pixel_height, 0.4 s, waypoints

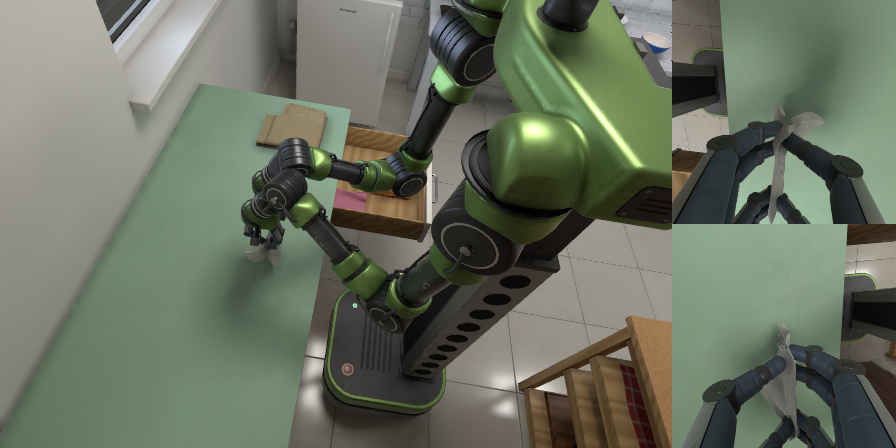R -86 891 649, 7 100 -1, 99 -7 -15, 0, tips 0 -7 142, 12 11 145, -12 10 144. L -100 891 556, 7 100 -1, -99 7 15, 0, tips 0 5 142, 12 -9 145, -12 -9 145. Base. Camera 1190, 8 82 57, 100 -9 0

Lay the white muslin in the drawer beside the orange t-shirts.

R273212299500500500499t500509495i500490496m500491496 L265241299500500500500t500489495i500511495m500511495 B425430498
